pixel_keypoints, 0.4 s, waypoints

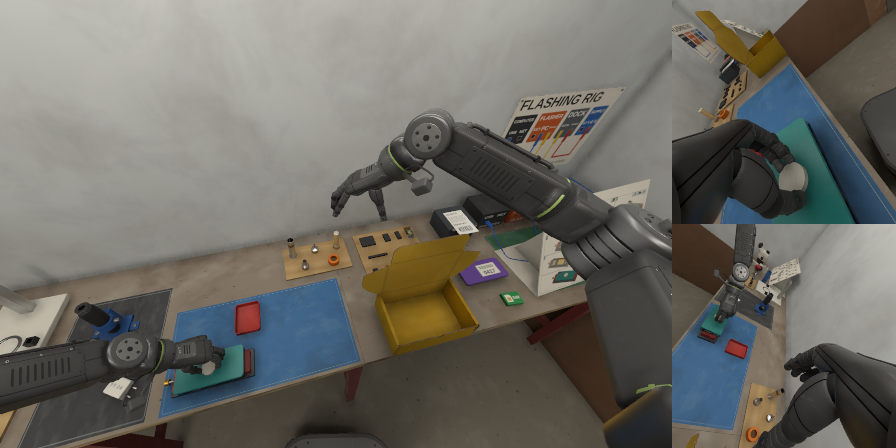R 49 -21 522, 0 69 73, -99 -11 10, 81, tips 13 -10 103, 18 89 104, 3 90 105, -11 90 102, -24 88 86. L -311 347 620, -1 69 73, -91 30 -30, 27, tips 13 -17 105, 20 -56 106, 5 -56 105, -9 -35 47, -18 -35 42. Base. Camera 1507, 0 -69 -72

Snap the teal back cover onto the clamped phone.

R527409499547487500499480499t500500500i500500500m500500500r500500500l500500500 L354687506367715509380706502t502484497i498509497m500506498r500500500l500500500 B500500500
